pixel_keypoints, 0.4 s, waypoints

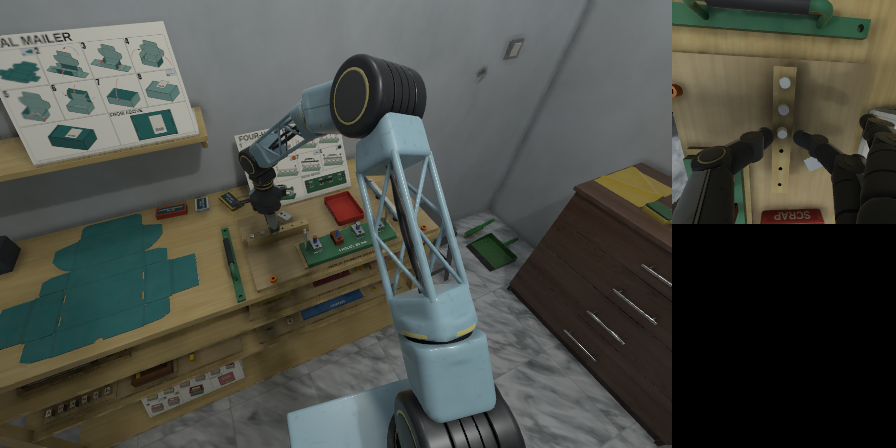R -224 4 1046, -4 67 74, -39 -69 61, 25, tips 0 -26 175, 30 104 171, 0 22 177, -30 105 171. Camera 1636, 0 -70 -71

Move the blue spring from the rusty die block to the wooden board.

R433442456440492456436475463t500500500i500520486m500501501r500518486
